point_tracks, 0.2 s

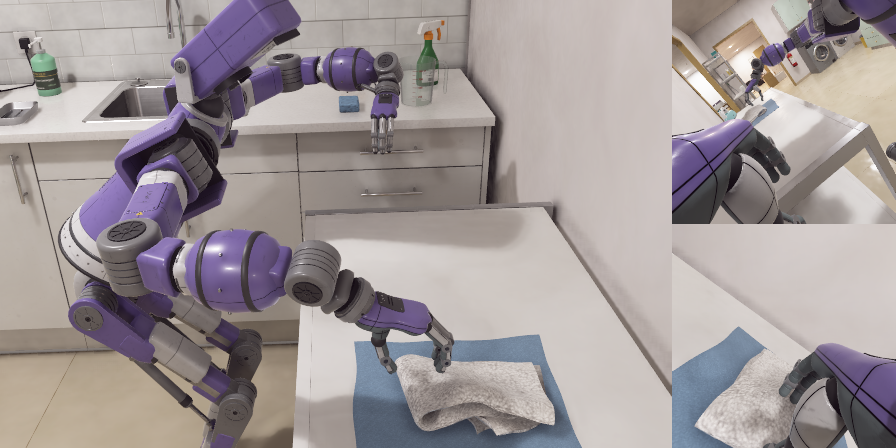R 116 203 1012, 24 86 45, 97 -23 -7, 53, tips 15 13 124, 21 81 125, 4 81 125, -12 82 121. L 109 -194 1716, 0 98 20, 13 -20 97, 45, tips 15 -17 124, 21 -77 125, 4 -77 125, -12 -77 121. Camera 712, -3 -89 -45
0: (397.1, 293.8, 0.957)
1: (388.9, 364.6, 1.014)
2: (436.9, 354.0, 1.009)
3: (0.015, 0.013, 0.124)
4: (0.021, 0.081, 0.125)
5: (0.004, 0.081, 0.125)
6: (-0.012, 0.082, 0.121)
10: (378.8, 98.1, 1.692)
11: (378.9, 145.2, 1.748)
12: (377.1, 147.5, 1.684)
13: (0.015, -0.017, 0.124)
14: (0.021, -0.077, 0.125)
15: (0.004, -0.077, 0.125)
16: (-0.012, -0.077, 0.121)

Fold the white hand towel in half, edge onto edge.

0: (393.4, 310.4, 0.964)
1: (387.7, 379.0, 1.023)
2: (434.3, 366.4, 1.019)
6: (-0.012, 0.081, 0.121)
10: (378.9, 98.1, 1.691)
11: (378.9, 145.2, 1.747)
12: (377.2, 147.6, 1.684)
